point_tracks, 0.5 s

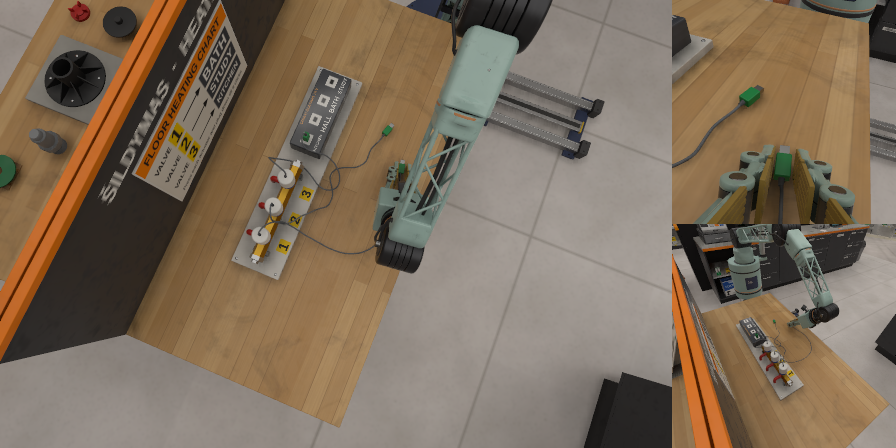R 183 -146 1121, 14 -59 79, 98 20 -3, 22. Camera 1119, 0 -15 -99
0: (400.1, 193.7, 1.026)
1: (393.4, 169.1, 1.121)
2: (408.2, 171.9, 1.120)

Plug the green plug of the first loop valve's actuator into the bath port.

0: (400.4, 191.0, 1.009)
1: (396.1, 167.2, 1.105)
2: (405.8, 169.3, 1.105)
